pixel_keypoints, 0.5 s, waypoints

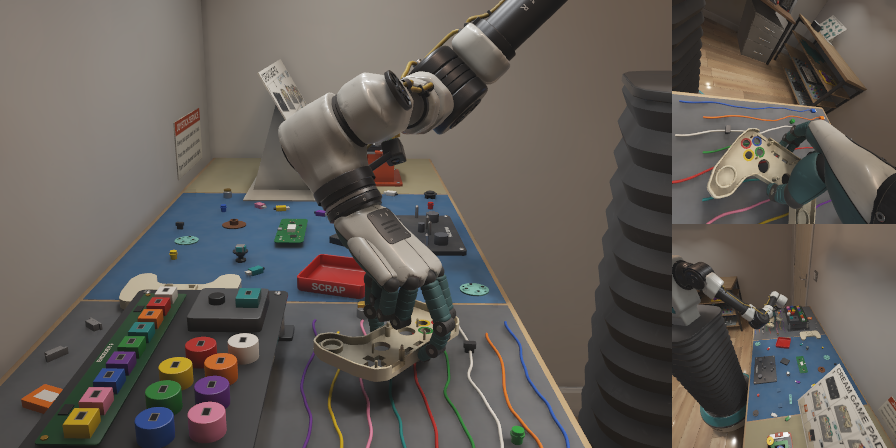R 71 116 667, 0 95 32, 73 22 -65, 52, tips 15 13 125, 24 80 125, 6 80 125, -10 41 57, -22 41 51. Base. Camera 372, 0 -95 -31

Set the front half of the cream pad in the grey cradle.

R599498454583648463603688449t501527495i499486498m500486497r500501499l500500499 B500500500
